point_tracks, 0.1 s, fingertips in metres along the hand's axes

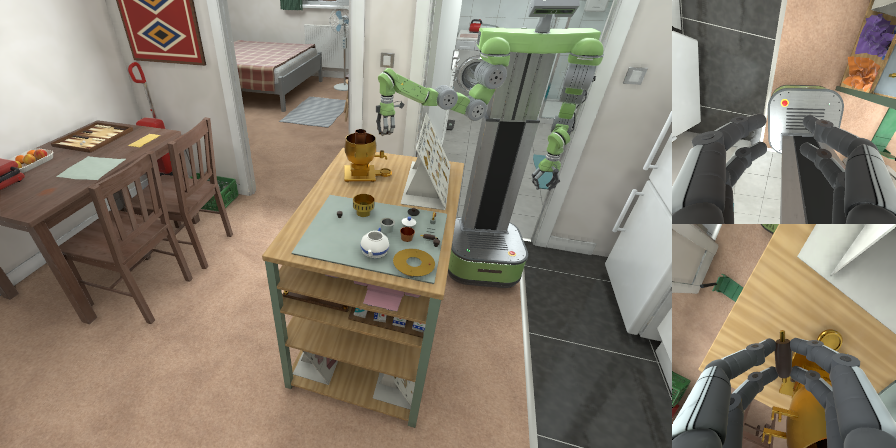R 241 -453 1926, 2 81 58, 32 55 -77, 13, tips 18 -15 146, 18 14 146, -18 14 146, -18 -15 146. L 1047 -194 1981, 2 81 58, -99 -7 12, 40, tips 18 28 146, 18 -28 146, -18 -28 146, -18 28 146. Base. Camera 1794, -2 -81 -58
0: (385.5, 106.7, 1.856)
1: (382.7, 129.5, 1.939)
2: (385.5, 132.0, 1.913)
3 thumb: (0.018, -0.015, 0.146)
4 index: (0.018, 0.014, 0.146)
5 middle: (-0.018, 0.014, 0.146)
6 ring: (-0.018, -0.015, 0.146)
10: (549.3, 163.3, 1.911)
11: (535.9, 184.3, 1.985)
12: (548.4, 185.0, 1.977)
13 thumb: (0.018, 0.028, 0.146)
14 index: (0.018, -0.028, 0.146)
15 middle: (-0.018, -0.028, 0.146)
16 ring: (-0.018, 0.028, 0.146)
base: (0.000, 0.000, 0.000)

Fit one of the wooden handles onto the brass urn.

0: (385.3, 108.3, 1.861)
1: (383.0, 131.5, 1.939)
2: (384.7, 133.0, 1.923)
3 thumb: (0.018, -0.007, 0.143)
4 index: (0.019, 0.002, 0.141)
5 middle: (-0.017, 0.003, 0.142)
6 ring: (-0.017, -0.001, 0.141)
10: (548.8, 164.8, 1.915)
11: (535.5, 185.7, 1.989)
12: (547.9, 186.4, 1.982)
14 index: (0.018, -0.027, 0.146)
15 middle: (-0.018, -0.027, 0.146)
16 ring: (-0.018, 0.027, 0.146)
